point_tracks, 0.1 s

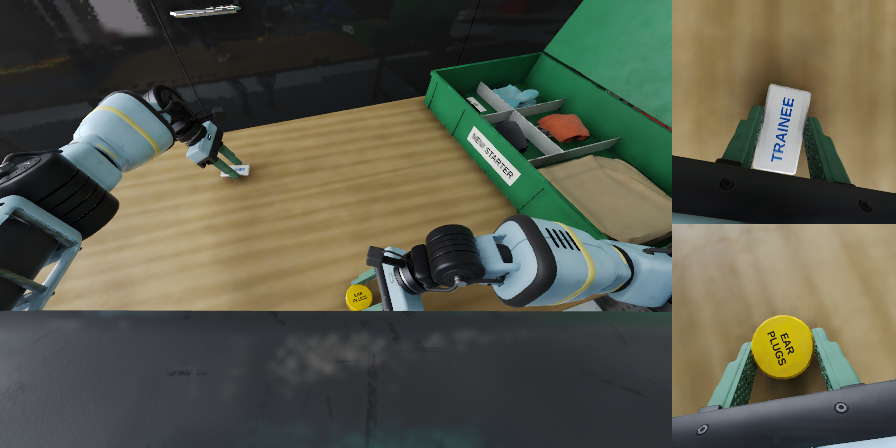R 51 149 487, -58 49 65, -13 -84 53, 52. L -286 -159 684, 45 46 77, 7 84 -54, 39. Base. Head 0 58. Camera 518, 0 -53 -85
0: (405.7, 275.8, 0.409)
1: (363.3, 315.1, 0.468)
2: (356.9, 279.4, 0.506)
10: (196.7, 136.4, 0.592)
11: (232.8, 174.8, 0.668)
12: (236.0, 159.9, 0.700)
base: (0.000, 0.000, 0.000)
head: (0.002, 1.010)

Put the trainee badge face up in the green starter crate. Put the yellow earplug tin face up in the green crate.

0: (407.7, 273.1, 0.398)
1: (363.8, 312.8, 0.457)
2: (357.5, 278.1, 0.494)
10: (193.7, 131.6, 0.581)
11: (230.8, 170.7, 0.658)
12: (234.0, 156.8, 0.687)
